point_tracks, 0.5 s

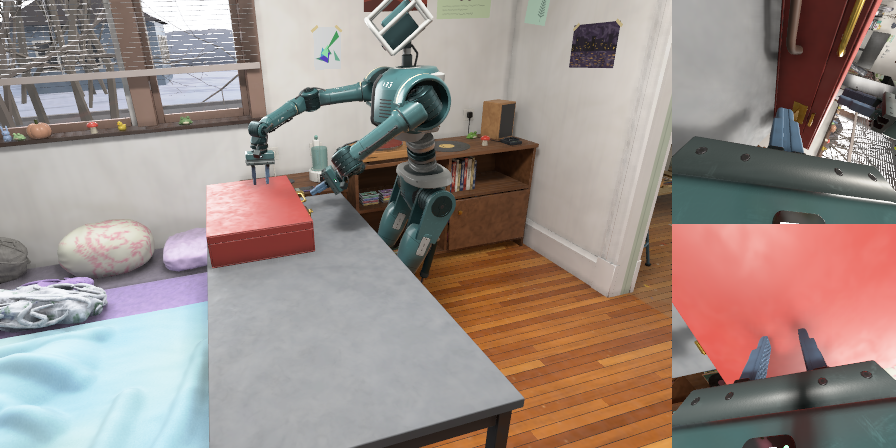R -305 -174 1747, -2 92 39, -96 10 -27, 40. L -93 -133 1785, -84 50 20, -54 -76 -36, 0. Base. Camera 666, -5 -91 -40
0: (258.5, 151.0, 1.700)
1: (267.4, 179.6, 1.755)
2: (252.7, 180.6, 1.739)
10: (337.1, 176.0, 1.761)
11: (311.3, 189.1, 1.782)
12: (314.0, 192.9, 1.789)
base: (0.000, 0.000, 0.000)

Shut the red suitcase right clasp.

0: (256.4, 154.2, 1.701)
1: (267.5, 181.8, 1.758)
2: (252.9, 183.9, 1.744)
10: (334.2, 177.2, 1.811)
11: (309.2, 190.4, 1.825)
12: (311.8, 194.1, 1.832)
base: (0.000, 0.000, -0.001)
